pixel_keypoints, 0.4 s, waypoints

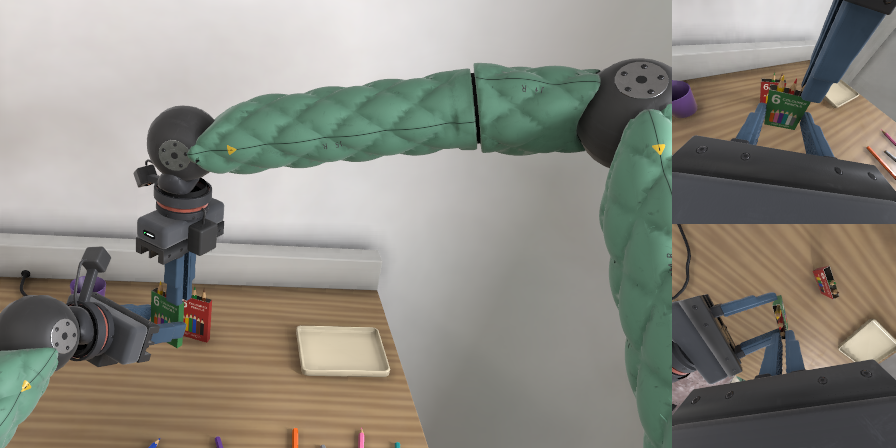R -204 88 994, -13 88 45, 53 -32 78, 7. L -234 130 1015, 44 4 90, 84 34 -42, 48. Camera 697, 13 -88 -46

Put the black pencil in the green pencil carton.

R347477501335607499351593503 L260653499342657500307629499
